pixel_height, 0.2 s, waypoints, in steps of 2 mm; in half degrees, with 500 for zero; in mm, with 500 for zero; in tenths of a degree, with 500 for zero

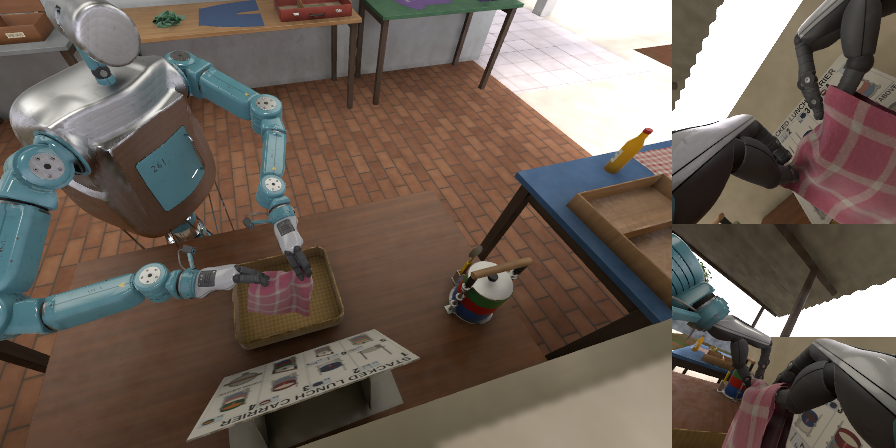R -163 627 326, 77 62 19, 64 -73 -23, 0, tips 16 36 125, 21 50 125, 8 48 126. L -75 645 353, 34 80 -49, -31 59 75, 0, tips 15 -35 126, 21 -49 125, 3 -49 127. Base. Camera 1664, 1 79 62, 100 -1 0

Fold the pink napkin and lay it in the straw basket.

R262279519500500500500t502529487i498482491m497491495 L301273510500500500500t503468486i497518491m502511493 B500500500
